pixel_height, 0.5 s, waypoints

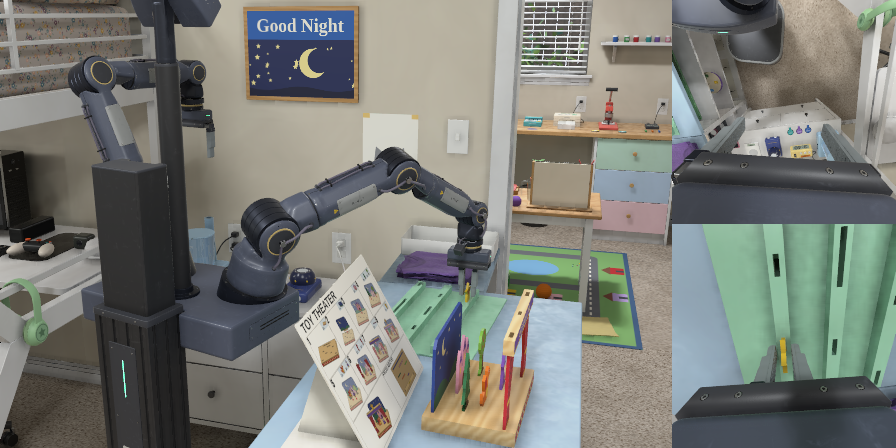R 358 735 1931, 0 100 0, -92 0 40, 20. L -408 379 2127, 0 100 0, -86 0 52, 110. Base. Camera 789, 0 27 96, 100 0 0

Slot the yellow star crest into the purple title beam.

R467286066500500500480 L194150411500500500500 B500500500
